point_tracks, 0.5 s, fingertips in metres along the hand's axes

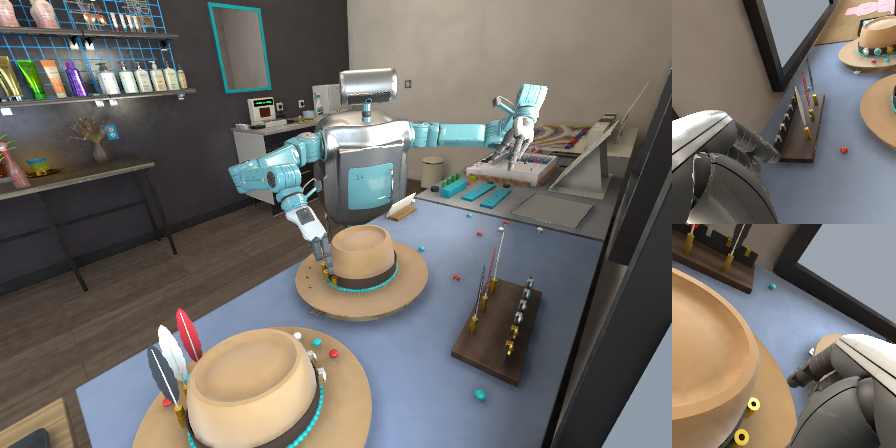R -38 86 758, 17 86 48, 43 37 -82, 71, tips 15 -12 123, 15 104 124, 7 43 74. L 501 -187 908, -37 83 42, 6 -43 90, 71, tips 15 12 123, 15 -105 124, 6 -43 74. Base. Camera 1320, -6 -90 -44
0: (309.8, 215.7, 0.700)
1: (313.0, 249.4, 0.795)
2: (327.2, 266.3, 0.720)
3 thumb: (0.015, -0.012, 0.123)
4 index: (0.015, 0.104, 0.124)
5 middle: (0.007, 0.043, 0.074)
10: (527.1, 122.1, 0.857)
11: (495.2, 157.1, 0.949)
12: (508.5, 164.7, 0.867)
13 thumb: (0.015, 0.012, 0.123)
14 index: (0.015, -0.105, 0.124)
15 middle: (0.006, -0.043, 0.074)
base: (0.000, 0.000, 0.000)

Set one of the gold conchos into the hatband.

0: (299.6, 212.0, 0.698)
1: (306.9, 248.1, 0.784)
2: (313.5, 262.2, 0.722)
3 thumb: (0.015, 0.002, 0.124)
4 index: (0.015, 0.090, 0.125)
10: (527.1, 122.1, 0.857)
11: (496.8, 158.0, 0.938)
12: (506.6, 163.6, 0.877)
13 thumb: (0.016, -0.006, 0.124)
14 index: (0.015, -0.092, 0.125)
